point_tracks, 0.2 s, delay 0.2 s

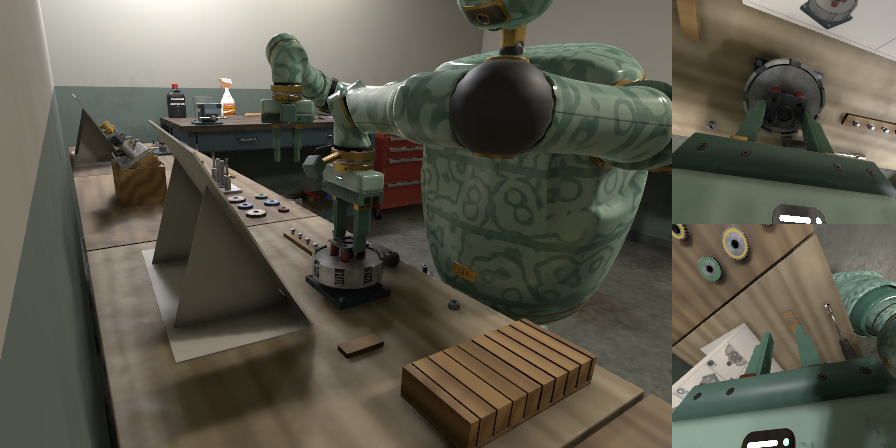R -110 -153 975, -3 95 31, 98 -3 20, 32. L 22 25 729, -4 95 31, -53 -28 80, 49. Base. Camera 342, 2 -95 -31
0: (286.0, 99.4, 0.938)
1: (274.5, 154.8, 0.970)
2: (297.6, 154.8, 0.980)
10: (351.5, 167.3, 0.692)
11: (337.3, 231.8, 0.757)
12: (359.9, 244.4, 0.701)
base: (0.000, 0.000, 0.000)

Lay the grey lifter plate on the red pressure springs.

0: (286.0, 99.4, 0.938)
1: (274.6, 154.8, 0.970)
2: (297.6, 154.8, 0.980)
10: (351.1, 170.3, 0.694)
11: (338.5, 235.3, 0.755)
12: (357.5, 246.3, 0.707)
